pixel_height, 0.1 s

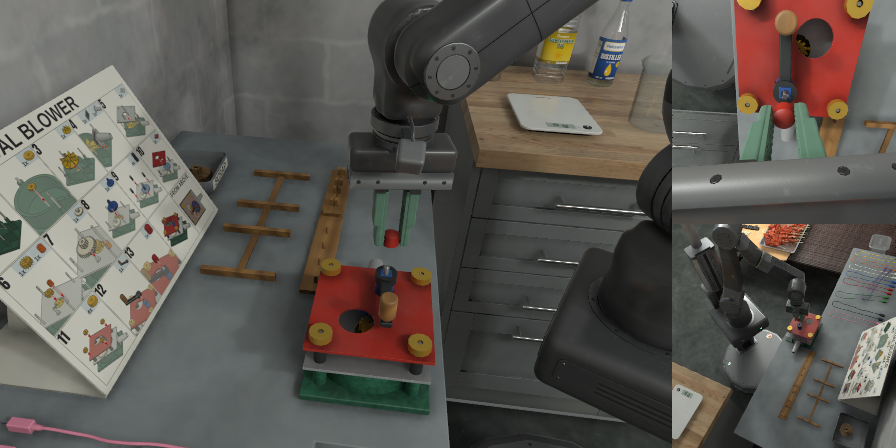R 78 340 493, 0 100 0, -100 0 -4, 19. Base. Camera 514, 2 55 83, 100 -3 0

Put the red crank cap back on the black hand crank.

R389245155500500500481 B500500500
